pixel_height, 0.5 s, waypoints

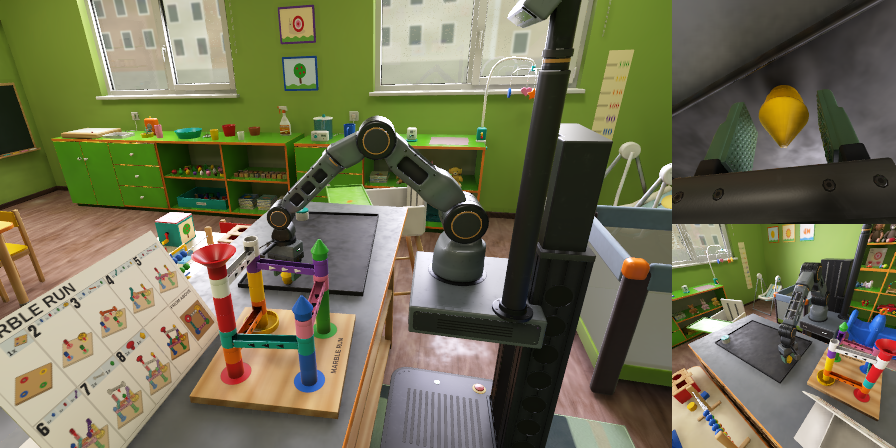R -167 584 1000, 0 100 -1, -88 1 48, 54. Base. Camera 624, -1 40 92, 100 4 0

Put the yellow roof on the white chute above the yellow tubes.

R287273032500500500460 B500500500
